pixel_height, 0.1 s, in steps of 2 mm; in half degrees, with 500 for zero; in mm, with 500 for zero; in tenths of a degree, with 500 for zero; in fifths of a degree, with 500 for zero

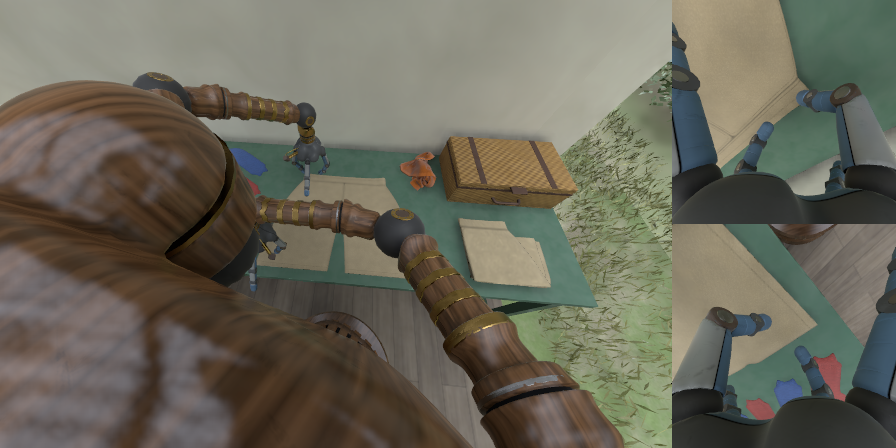R -260 775 330, 0 100 0, -100 0 10, 56, tips 0 -38 179, 146 0 157, 0 38 179, -146 0 157. L -110 784 729, 0 100 0, -100 0 9, 55, tips 0 38 179, 146 0 158, 0 -37 179, -145 0 158. Base. Head 37 60. Camera 1643, 0 87 49, 100 0 0

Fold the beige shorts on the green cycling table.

R265249434500500500499t500500500i500500500m500500500r500500500 L311170429500500500501t500500500i501500500m500500500r499500500 B500500500
